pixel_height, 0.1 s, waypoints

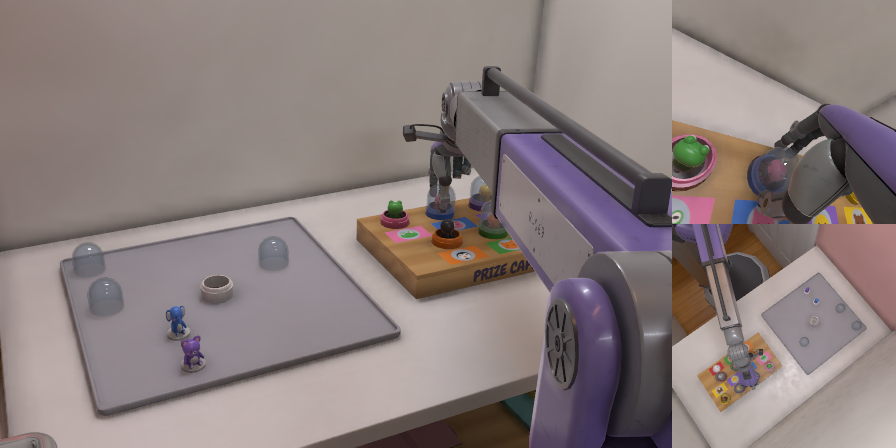R 186 528 1211, 0 100 0, 0 0 100, 48, tips 15 13 123, 24 75 123, 6 76 124, -8 29 65, -17 30 57. Base. Camera 605, 0 43 90, 100 0 0

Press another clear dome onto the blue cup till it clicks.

R439192083500500500513t500495499i499511499m500509498r499501506l500500506 B500500501
